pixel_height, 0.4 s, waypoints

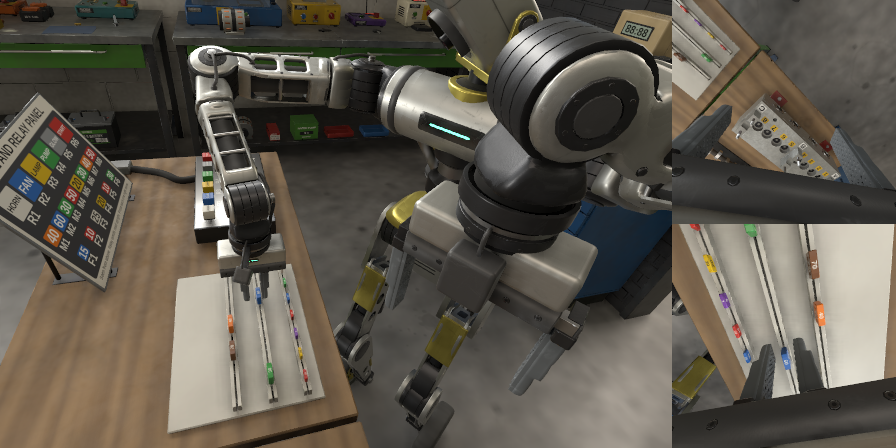R -110 557 482, 0 100 1, -96 1 -26, 22. L 123 267 198, 0 100 0, 75 0 -66, 110. Base. Camera 634, 5 62 78, 100 -8 0

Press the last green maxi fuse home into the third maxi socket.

R266349063499500500500 L453330368 B500500500
